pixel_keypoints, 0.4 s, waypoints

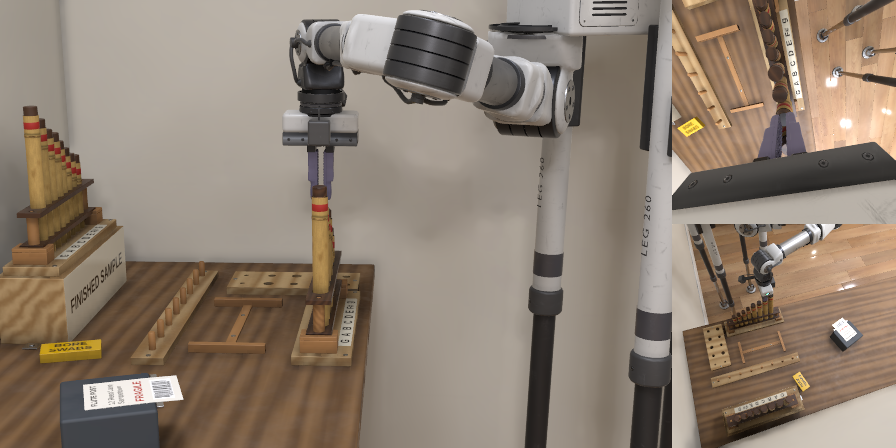R -23 -50 1498, 0 97 25, 100 2 -6, 8. Base. Camera 1308, -1 -97 -24

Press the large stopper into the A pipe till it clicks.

R483321498473439498494439498 B500500500
